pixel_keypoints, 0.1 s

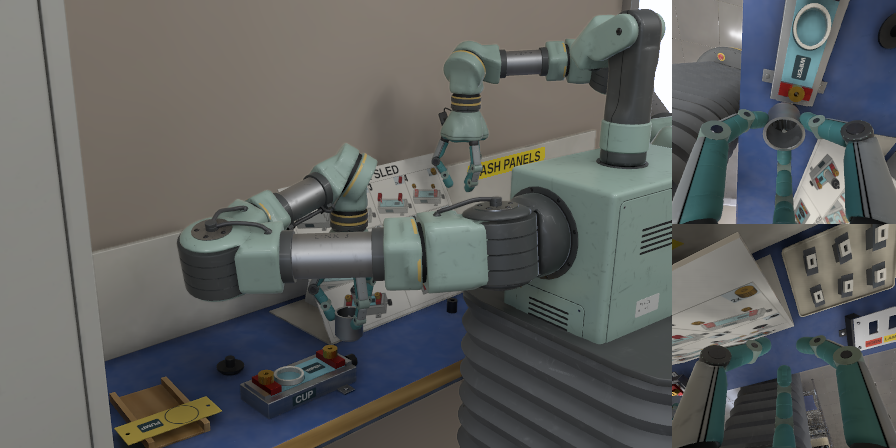R 260 -87 1660, 0 95 32, 99 5 -15, 35, tips 0 -25 146, 22 12 147, -22 13 147. L 22 147 1316, 1 95 32, -99 -4 14, 40, tips 0 29 146, 25 -13 146, -24 -13 146. Base. Camera 672, -1 -95 -32

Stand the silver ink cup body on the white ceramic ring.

R627350500612435500636436500t500500500i500500500m501500499 L468546465455651465484653467t500488496i482509492m517509493 B500500500
